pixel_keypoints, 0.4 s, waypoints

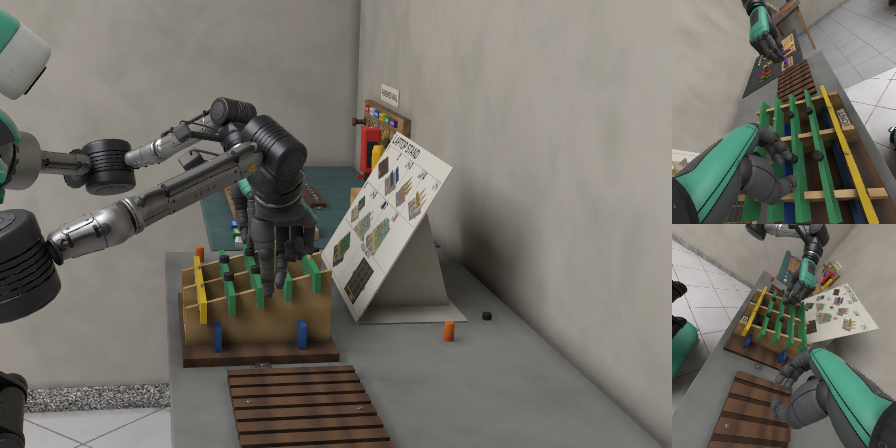R -85 76 1280, -3 97 23, 8 -22 97, 22, tips 15 28 124, 24 65 126, 6 65 125, -10 40 66, -21 39 60. L -142 24 1619, -3 98 21, -50 -20 84, 21, tips 15 -29 124, 23 -64 124, 6 -65 125, -10 -42 65, -22 -39 59. Base. Camera 531, 3 -97 -23

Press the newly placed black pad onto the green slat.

R436452500t500500500i499501500m500500500r500500499l500500500 L415430503408532505420541502t500500500i501498502m500500500r500501501l500499500 B500500500
